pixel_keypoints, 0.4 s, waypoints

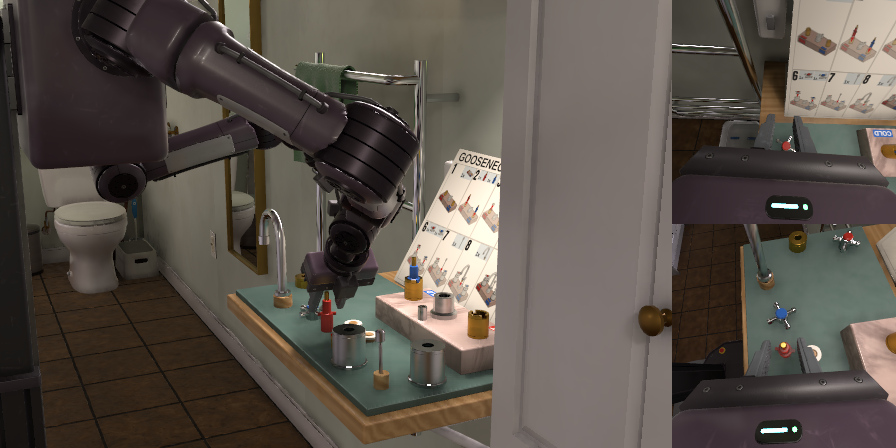R -15 131 1416, -22 61 76, 94 -9 34, 37. L 61 -42 1680, 62 67 41, 36 22 -91, 25. Base. Camera 522, -1 -97 -23

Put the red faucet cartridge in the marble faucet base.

R506553500484616504496614495 L492404500 B500500500
